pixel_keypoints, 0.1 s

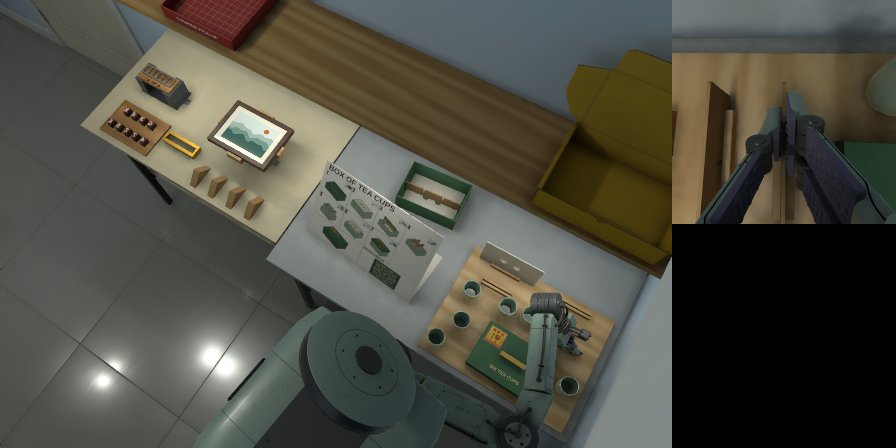R 687 358 1653, 53 58 62, -54 79 -28, 2. Base. Camera 1763, -7 -39 -92

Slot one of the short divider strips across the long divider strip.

R722652494735678493733683495 B500500500
